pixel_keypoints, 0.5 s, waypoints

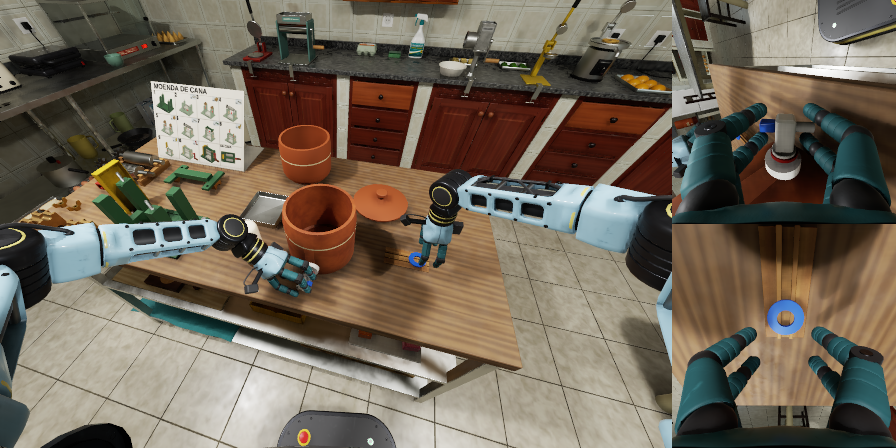R 257 77 670, 7 68 73, 23 -72 65, 57, tips 19 -36 131, 19 37 131, -19 37 131, -19 -36 131. L -85 154 619, 70 61 37, -66 36 66, 37, tips 19 27 131, 19 -25 131, -19 -26 131, -19 26 131. Base. Camera 611, 0 -67 -74

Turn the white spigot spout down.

R602496500591559496591522504t500500500i500500500m500500500r500500500 L430547493459590504475584498t500503500i500495500m500496500r500504500 B500500500
